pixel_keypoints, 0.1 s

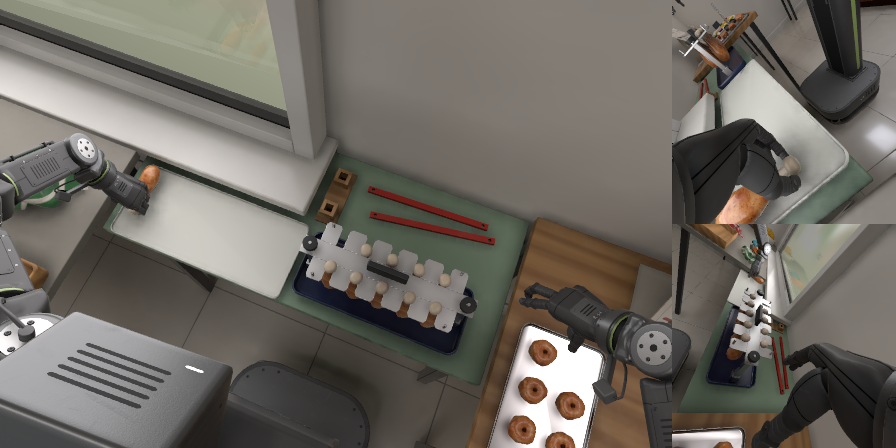R 337 155 798, 1 35 94, -61 -74 29, 81, tips 13 -11 103, 20 88 105, 5 90 105, -9 34 55, -18 33 50. L -460 -36 1155, -16 28 95, -91 -42 -2, 11, tips 13 -22 104, 13 -56 105, 5 -36 62, -8 -34 56, -18 -33 50. Base. Camera 1839, -2 -35 -93

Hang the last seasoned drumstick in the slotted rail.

R744622500734683500688608500t500500500i501501499m500500500r500500500l501500499 L287449500294472500304479500t500497499i500503499m500500499r500500499l500500499 B500500500
